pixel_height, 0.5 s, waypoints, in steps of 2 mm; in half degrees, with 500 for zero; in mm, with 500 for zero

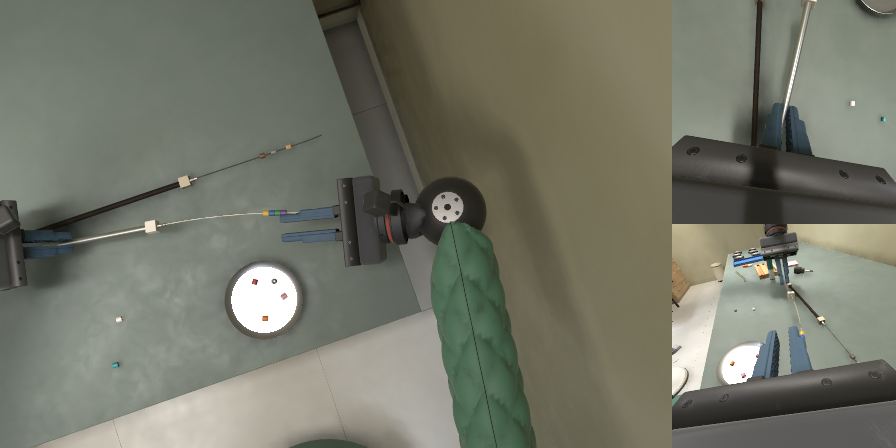R -55 801 59, -96 25 -7, -10 -9 99, 14. L -382 853 41, 48 87 8, 17 0 -98, 7. Camera 1677, 1 100 8, 100 -1 0

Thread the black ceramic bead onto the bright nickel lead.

R272278440527471448500 L060243412500500500493
